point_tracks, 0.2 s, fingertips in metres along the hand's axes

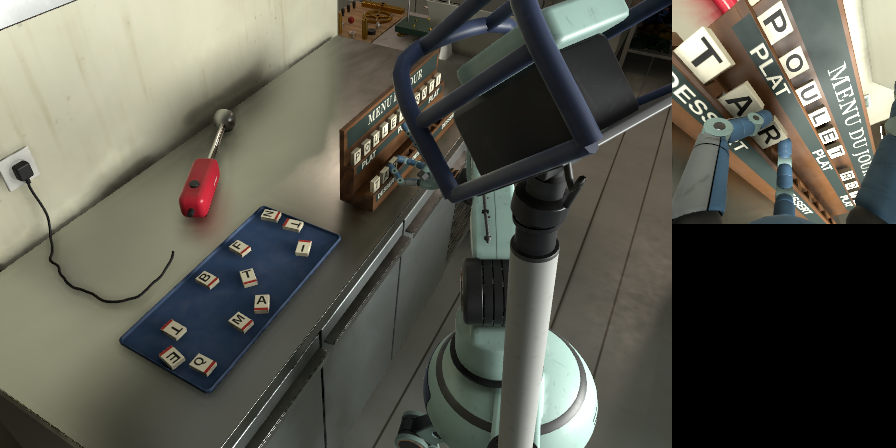R 164 -175 1521, -83 -37 41, 47 -86 19, 92, tips 0 -24 146, 98 57 127, -21 14 147. Base. Camera 971, -1 -75 -66
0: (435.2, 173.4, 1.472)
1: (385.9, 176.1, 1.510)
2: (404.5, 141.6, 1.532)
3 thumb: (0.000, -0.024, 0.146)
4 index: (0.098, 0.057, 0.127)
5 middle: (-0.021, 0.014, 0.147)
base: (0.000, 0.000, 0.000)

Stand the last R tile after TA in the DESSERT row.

0: (435.2, 174.2, 1.473)
1: (387.2, 174.6, 1.512)
2: (403.3, 144.7, 1.531)
3 thumb: (0.000, -0.018, 0.143)
4 index: (0.097, 0.056, 0.126)
5 middle: (-0.016, 0.004, 0.143)
